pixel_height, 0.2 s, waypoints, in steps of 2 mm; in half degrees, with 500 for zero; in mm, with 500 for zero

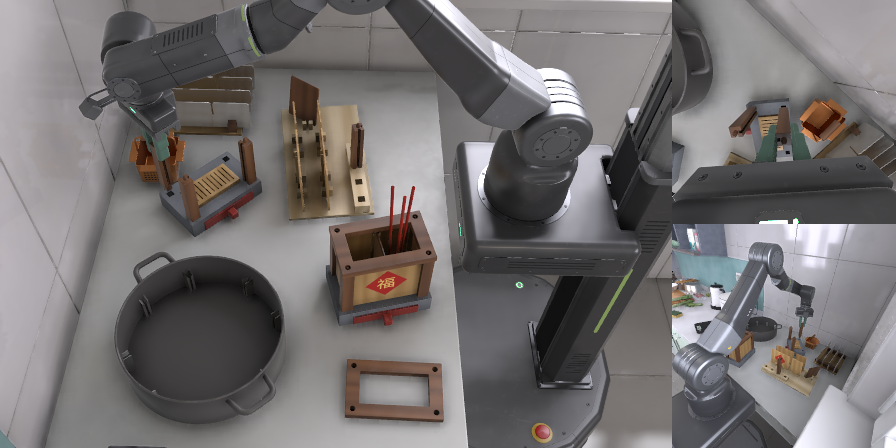R -293 940 881, 1 100 0, -68 0 73, 17. Camera 1893, 1 79 61, 100 -1 0

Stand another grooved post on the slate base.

R158150474500500500483
